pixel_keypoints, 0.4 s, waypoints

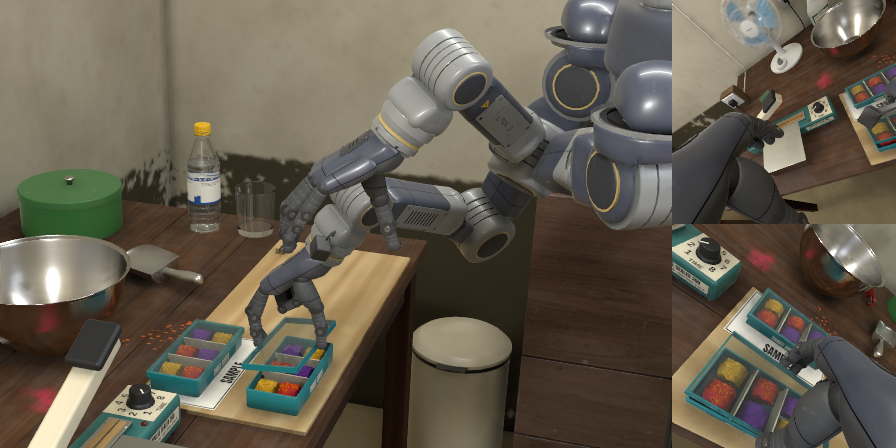R -65 163 1505, 6 95 30, -95 -3 30, 77, tips 15 1 125, 24 93 126, 6 93 125, -10 43 56, -22 42 51. L 7 17 1215, -2 93 37, 100 4 -6, 96, tips 15 12 123, 21 -106 124, 4 -106 125, -13 -107 122, -28 -104 102. Camera 793, 2 -93 -37

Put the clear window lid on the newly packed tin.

R446558502480676504428671501t501513501i500495500m500491499r500500500l501499501 L508373500555524500456517500
